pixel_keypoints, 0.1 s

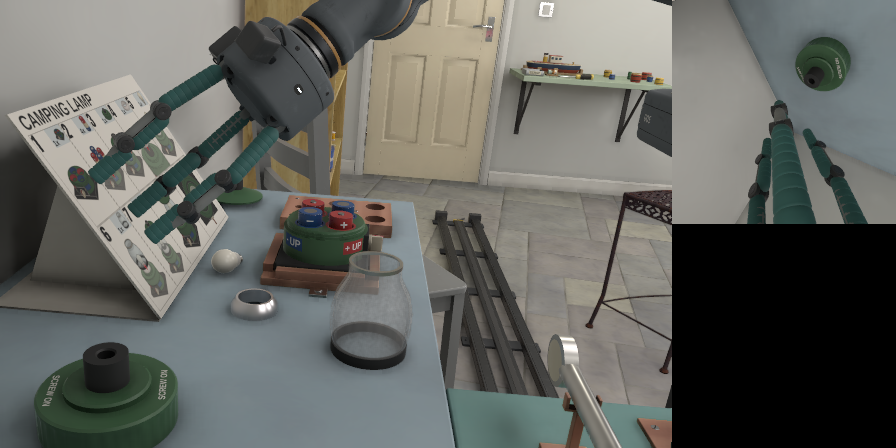R -178 -21 575, -73 67 -15, 50 66 56, 64. Camera 406, 7 -94 -34

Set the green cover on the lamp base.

R401339503
